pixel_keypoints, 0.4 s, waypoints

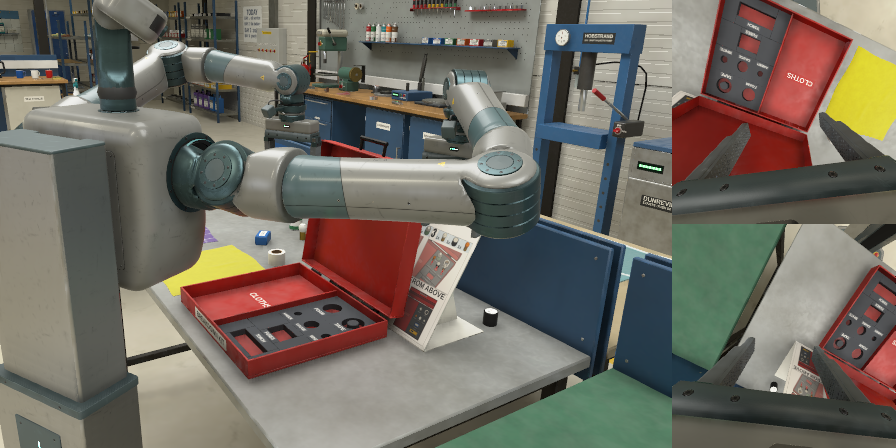R 224 2 1157, -6 96 29, -81 -21 54, 95. L -110 -98 1494, -2 95 32, -88 -17 44, 115. Base. Camera 1513, 2 -95 -31

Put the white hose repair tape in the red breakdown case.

R657445535652541523628518536 L443401579425460575465469589 B500500500
